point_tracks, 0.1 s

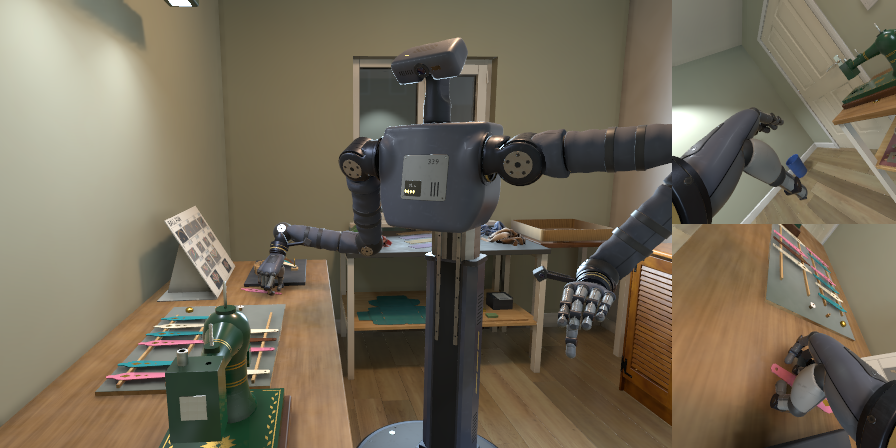R -207 239 1461, 1 99 16, -34 16 -93, 16, tips 17 25 107, 17 69 108, 6 43 74, -10 41 65, -21 39 59. L 397 192 729, -43 78 -46, 42 62 66, 96, tips 15 12 123, 21 -106 124, 4 -106 125, -13 -107 122, -28 -104 102. Base. Camera 459, -1 -99 -16
0: (273.1, 258.9, 1.441)
1: (276.9, 291.5, 1.478)
2: (271.8, 294.8, 1.444)
3: (0.017, 0.025, 0.107)
4: (0.017, 0.069, 0.108)
5: (0.006, 0.043, 0.074)
6: (-0.010, 0.041, 0.065)
7: (-0.021, 0.039, 0.059)
10: (580.0, 276.8, 0.784)
11: (570.2, 350.3, 0.767)
12: (566.0, 319.9, 0.690)
13: (0.015, 0.012, 0.123)
14: (0.021, -0.106, 0.124)
15: (0.004, -0.106, 0.125)
16: (-0.013, -0.107, 0.122)
17: (-0.028, -0.104, 0.102)
base: (0.000, 0.000, 0.000)

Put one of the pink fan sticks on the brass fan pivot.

0: (272.3, 255.9, 1.440)
1: (276.1, 288.5, 1.476)
2: (271.1, 291.8, 1.443)
3: (0.017, 0.024, 0.107)
5: (0.006, 0.044, 0.074)
